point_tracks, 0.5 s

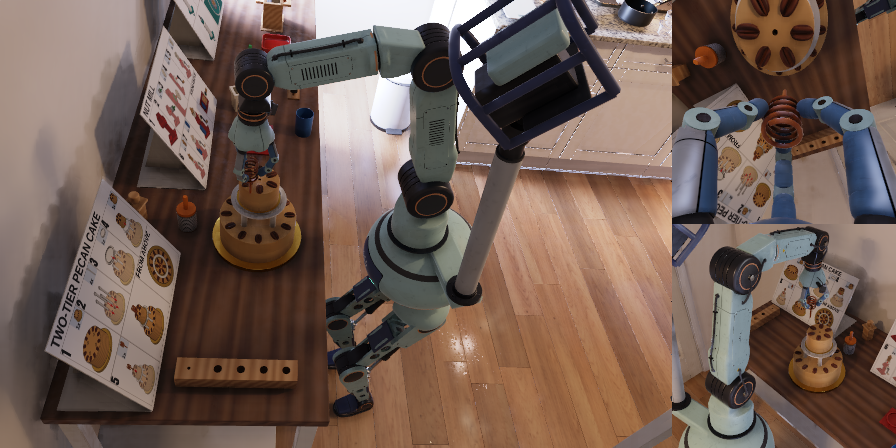R -191 -119 1223, -14 65 75, 59 66 -46, 30, tips 0 -25 146, 20 11 146, -19 10 146. Base. Camera 1181, 14 -65 -75
0: (250.9, 127.6, 1.134)
1: (243.6, 162.6, 1.235)
2: (255.3, 176.6, 1.212)
3: (0.000, -0.025, 0.146)
4: (0.020, 0.011, 0.146)
5: (-0.019, 0.010, 0.146)
base: (0.000, 0.000, 0.000)

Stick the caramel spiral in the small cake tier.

0: (261.7, 110.1, 1.183)
1: (256.0, 146.9, 1.282)
2: (264.3, 156.1, 1.265)
3: (0.000, -0.019, 0.143)
4: (0.006, 0.005, 0.140)
5: (-0.005, 0.007, 0.140)
